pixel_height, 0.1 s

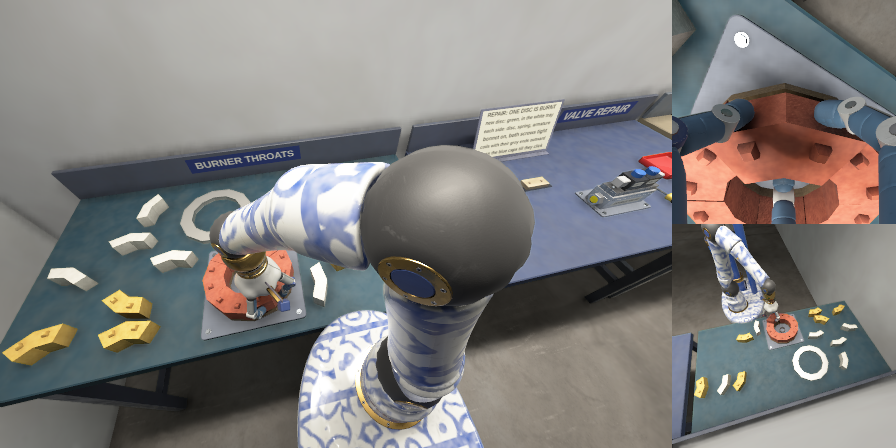R -159 572 240, -1 100 2, -97 0 -25, 53, tips 0 -33 146, 28 17 145, -33 19 146. Base. Camera 652, 0 78 62, 100 0 0

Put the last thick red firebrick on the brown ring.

R268296067500500500485t499515495i483495494m525486490 B500500500
